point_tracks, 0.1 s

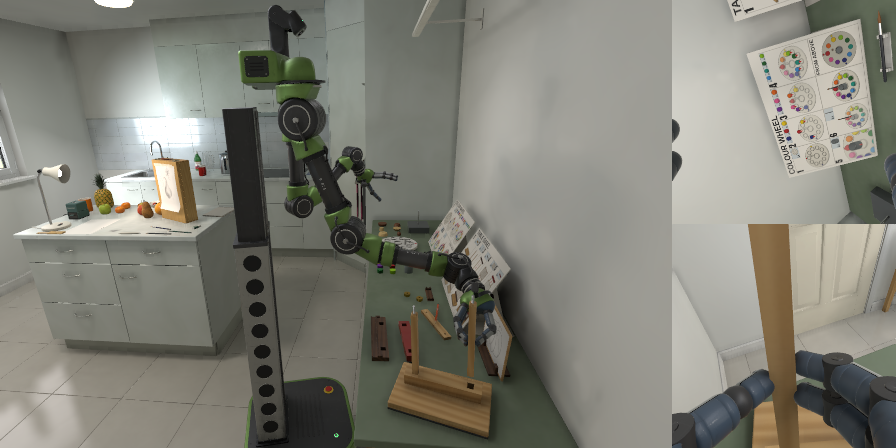R 352 298 958, -35 70 -62, -91 -9 41, 10, tips 0 -14 145, 12 13 146, -12 13 146. L 241 -170 1767, 88 46 12, -42 63 65, 126, tips 0 75 145, 12 -74 147, -12 -74 147. Base. Camera 1618, -3 -95 -32
0: (476.4, 299.7, 1.032)
1: (477.2, 339.6, 0.951)
2: (464.8, 336.9, 0.964)
3: (0.000, -0.014, 0.145)
4: (0.012, 0.013, 0.146)
5: (-0.012, 0.013, 0.146)
10: (363.6, 175.5, 1.753)
11: (377.9, 197.8, 1.815)
12: (393.5, 176.6, 1.719)
13: (0.000, 0.075, 0.145)
14: (0.012, -0.074, 0.147)
15: (-0.012, -0.074, 0.147)
base: (0.000, 0.000, 0.000)

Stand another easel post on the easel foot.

0: (479.1, 306.2, 1.021)
1: (478.4, 345.2, 0.938)
2: (470.0, 343.4, 0.946)
3: (0.000, 0.001, 0.138)
4: (0.012, 0.000, 0.140)
5: (-0.012, -0.005, 0.138)
10: (363.6, 175.5, 1.753)
11: (377.9, 197.8, 1.815)
12: (393.4, 176.6, 1.719)
